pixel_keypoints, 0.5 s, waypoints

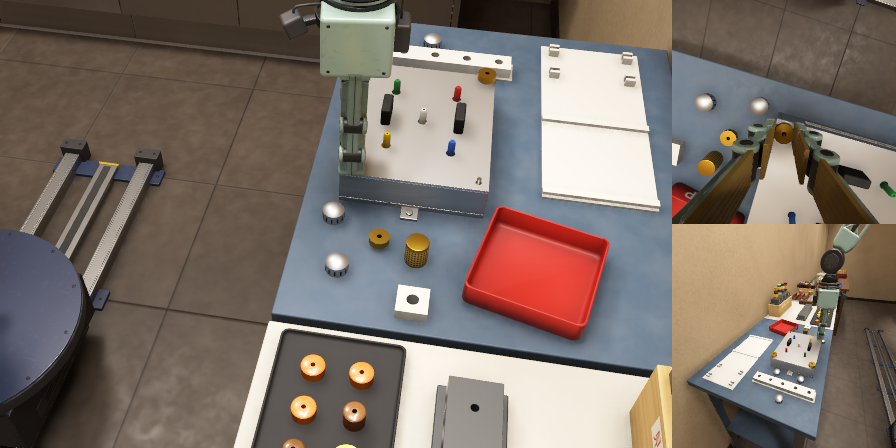R 21 -97 1035, -1 67 74, 3 -74 67, 25. Camera 782, 1 -67 -74

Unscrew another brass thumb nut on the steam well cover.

R518279499524398505506379492
